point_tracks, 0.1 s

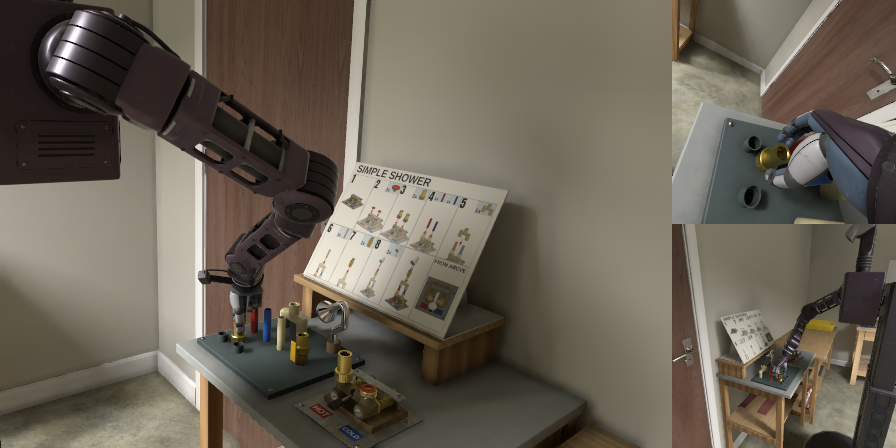R -199 204 1144, -5 97 23, -15 -23 96, 38, tips 12 14 104, 20 65 105, 5 65 106, -8 34 55, -18 33 50. Base. Camera 513, 6 -97 -23
0: (239.3, 266.6, 1.116)
1: (238.2, 328.0, 1.116)
2: (238.7, 316.5, 1.172)
3: (0.012, 0.014, 0.104)
4: (0.020, 0.065, 0.105)
5: (0.005, 0.065, 0.106)
6: (-0.008, 0.034, 0.055)
7: (-0.018, 0.033, 0.050)
base: (0.000, 0.000, 0.000)

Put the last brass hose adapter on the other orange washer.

0: (239.1, 268.6, 1.117)
1: (238.1, 330.0, 1.116)
2: (238.5, 318.5, 1.172)
5: (0.005, 0.065, 0.105)
7: (-0.017, 0.033, 0.050)
